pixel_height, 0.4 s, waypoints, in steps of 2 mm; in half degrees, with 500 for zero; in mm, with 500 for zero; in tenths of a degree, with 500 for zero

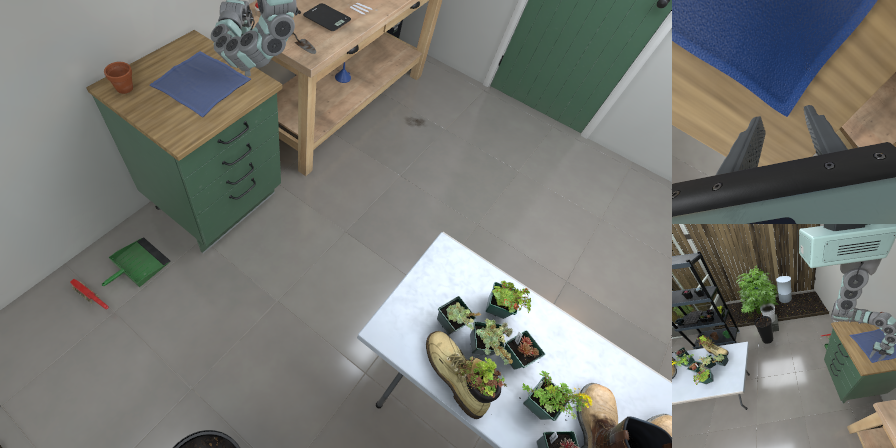R -310 1307 1706, 0 100 0, -21 0 98, 50. Base. Camera 2268, 6 83 56, 100 -7 0

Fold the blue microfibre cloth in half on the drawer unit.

R247068480500500500500 B501500500
